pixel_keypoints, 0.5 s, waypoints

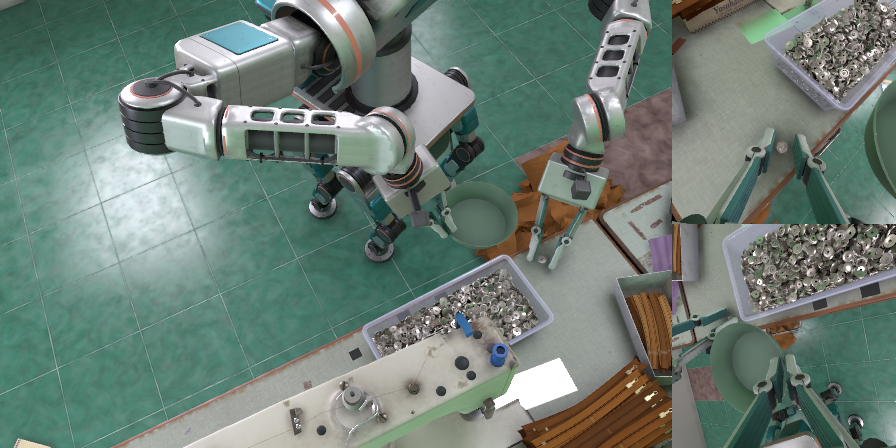R 190 3 1099, 48 47 74, -81 56 17, 4. L 379 55 1142, -18 87 46, -88 -35 32, 26. Camera 1063, -11 -51 -85

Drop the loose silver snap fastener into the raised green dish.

R581449500611496500602506499 L728457501695539500715549503
